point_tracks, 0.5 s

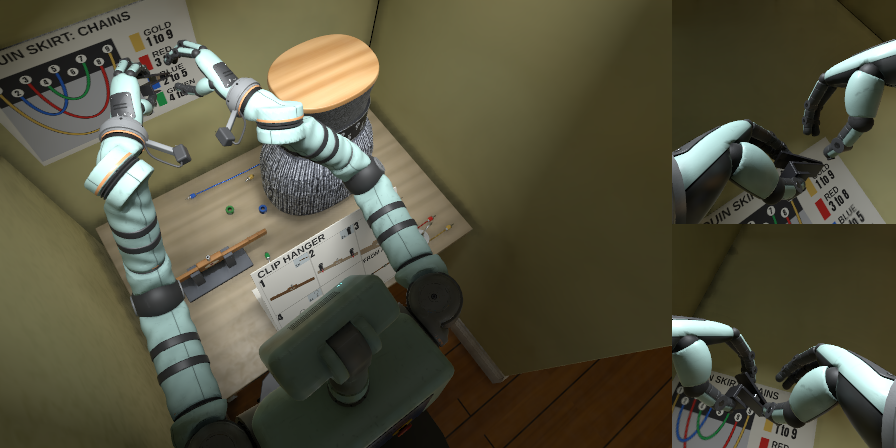R -268 -253 713, -88 -5 46, -18 -89 -43, 28, tips 13 19 104, 18 60 105, 3 60 106. L -316 -232 710, -3 -46 89, 20 87 46, 26, tips 13 -20 104, 17 -57 105, 4 -58 105. Base. Camera 1890, 9 -41 -91
0: (230.5, 63.5, 0.657)
1: (180.2, 87.3, 0.723)
2: (170.5, 57.4, 0.703)
3: (0.013, 0.019, 0.104)
4: (0.018, 0.060, 0.105)
5: (0.003, 0.060, 0.106)
10: (115.0, 98.3, 0.604)
11: (151.6, 97.6, 0.721)
12: (140.6, 69.9, 0.700)
13: (0.013, -0.020, 0.104)
14: (0.017, -0.057, 0.105)
15: (0.004, -0.058, 0.105)
base: (0.000, 0.000, 0.000)

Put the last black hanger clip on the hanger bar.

0: (235.0, 62.6, 0.653)
1: (184.0, 86.9, 0.719)
2: (174.4, 56.7, 0.698)
3: (0.012, 0.019, 0.104)
4: (0.018, 0.059, 0.105)
5: (0.003, 0.060, 0.105)
10: (115.1, 98.2, 0.604)
11: (150.0, 93.3, 0.717)
12: (142.5, 74.3, 0.703)
13: (0.015, -0.040, 0.098)
14: (0.017, -0.043, 0.101)
15: (0.004, -0.051, 0.103)
